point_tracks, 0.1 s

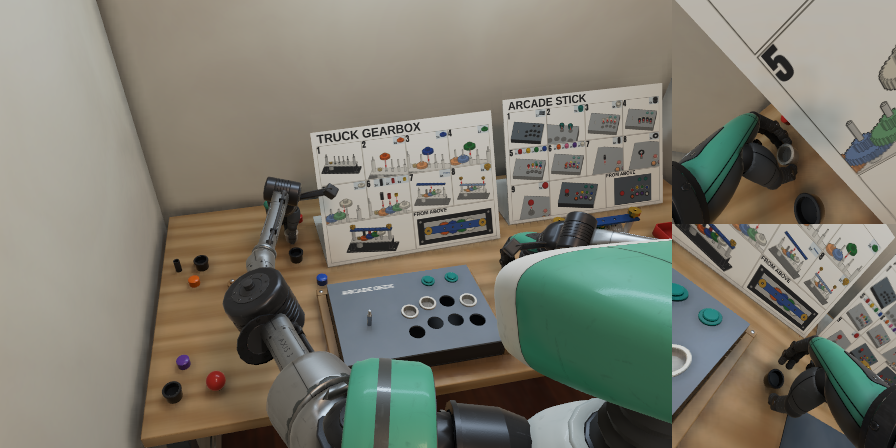R 375 108 1038, 2 78 63, -18 -61 77, 47, tips 15 16 124, 24 78 125, 6 78 125, -10 40 66, -22 39 60. L -107 22 1196, 1 78 62, 17 61 -77, 28, tips 15 -24 124, 24 -67 126, 6 -68 126, -10 -40 66, -22 -39 59. Base. Camera 789, -2 -78 -63
0: (527.6, 230.7, 0.963)
1: (522.4, 286.5, 1.013)
2: (507.6, 264.1, 1.064)
3: (0.015, 0.016, 0.124)
4: (0.024, 0.078, 0.125)
5: (0.006, 0.078, 0.125)
6: (-0.010, 0.040, 0.066)
7: (-0.022, 0.039, 0.060)
10: (286.7, 190.9, 1.121)
11: (291.4, 238.4, 1.178)
12: (289.4, 225.7, 1.215)
13: (0.015, -0.024, 0.124)
14: (0.024, -0.067, 0.126)
15: (0.006, -0.068, 0.126)
16: (-0.010, -0.040, 0.066)
17: (-0.022, -0.039, 0.059)
base: (0.000, 0.000, 0.000)

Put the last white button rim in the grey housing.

0: (527.8, 230.7, 0.963)
1: (522.5, 286.4, 1.012)
2: (507.8, 264.1, 1.064)
5: (0.006, 0.079, 0.125)
7: (-0.021, 0.039, 0.060)
10: (286.8, 190.7, 1.121)
11: (291.1, 235.7, 1.185)
12: (289.9, 228.0, 1.207)
13: (0.015, -0.028, 0.124)
14: (0.024, -0.063, 0.126)
15: (0.006, -0.064, 0.126)
17: (-0.021, -0.039, 0.059)
